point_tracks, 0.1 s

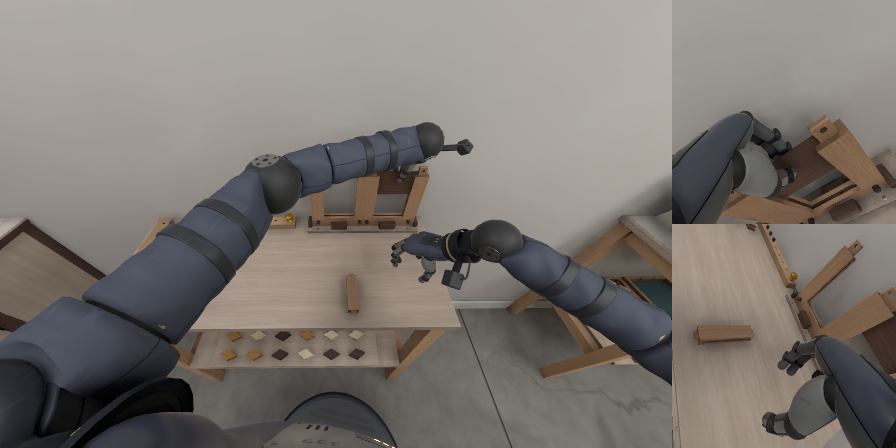R 186 114 570, 0 68 74, -72 -52 47, 56, tips 15 11 125, 23 82 126, 6 82 125, -10 40 66, -22 39 59. L 189 -144 674, -2 55 83, 1 83 -55, 3, tips 15 -38 124, 23 -55 125, 6 -56 125, -10 -42 58, -22 -41 53. Base. Head 12 47. Camera 616, 0 -68 -73
0: (422.2, 238.7, 0.482)
1: (422.1, 277.8, 0.552)
2: (395.9, 259.5, 0.588)
3: (0.015, 0.011, 0.125)
4: (0.023, 0.082, 0.126)
5: (0.006, 0.082, 0.125)
6: (-0.010, 0.040, 0.066)
7: (-0.022, 0.039, 0.059)
10: (410.1, 140.3, 0.574)
11: (398.9, 177.5, 0.668)
12: (397.7, 172.1, 0.680)
13: (0.015, -0.038, 0.124)
14: (0.023, -0.055, 0.125)
15: (0.006, -0.056, 0.125)
16: (-0.010, -0.042, 0.058)
17: (-0.022, -0.041, 0.053)
base: (0.000, 0.000, 0.000)
head: (0.209, 0.821)

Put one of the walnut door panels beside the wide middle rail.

0: (422.3, 238.7, 0.481)
1: (422.2, 277.9, 0.552)
2: (395.9, 259.4, 0.588)
5: (0.006, 0.083, 0.125)
7: (-0.021, 0.039, 0.059)
10: (407.1, 152.2, 0.598)
11: (396.7, 186.2, 0.693)
12: (395.7, 181.4, 0.704)
13: (0.016, -0.045, 0.122)
14: (0.023, -0.052, 0.124)
15: (0.006, -0.053, 0.124)
16: (-0.010, -0.042, 0.057)
17: (-0.021, -0.040, 0.053)
head: (0.211, 0.820)
